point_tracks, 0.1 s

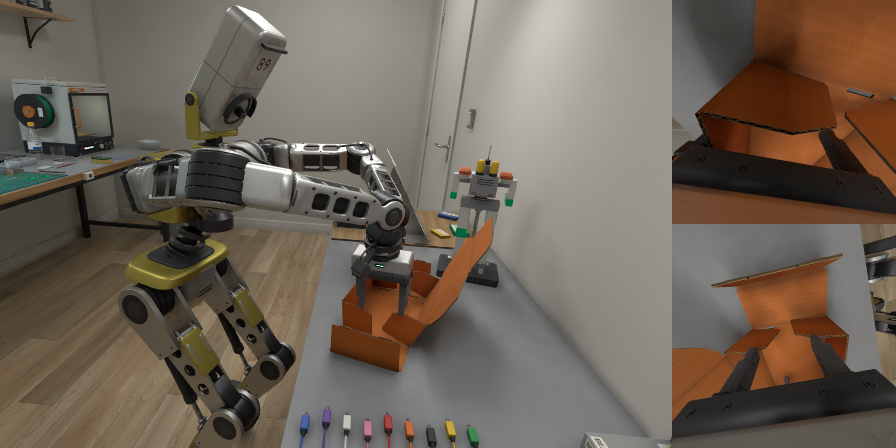R 92 163 775, 3 90 44, -94 -12 32, 71. L 115 181 947, -16 99 -2, 94 14 -30, 103. Base. Camera 488, 6 -94 -33
0: (381.7, 252.1, 0.723)
1: (402.9, 307.6, 0.760)
2: (359.0, 299.2, 0.790)
10: (388.6, 248.2, 0.950)
11: (406.0, 301.1, 0.929)
12: (357.4, 291.2, 0.966)
base: (0.000, 0.000, 0.000)

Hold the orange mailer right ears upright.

0: (381.0, 262.8, 0.727)
1: (396.2, 317.2, 0.768)
2: (359.1, 308.2, 0.792)
10: (388.8, 253.2, 0.953)
11: (404.3, 306.4, 0.935)
12: (356.6, 294.9, 0.970)
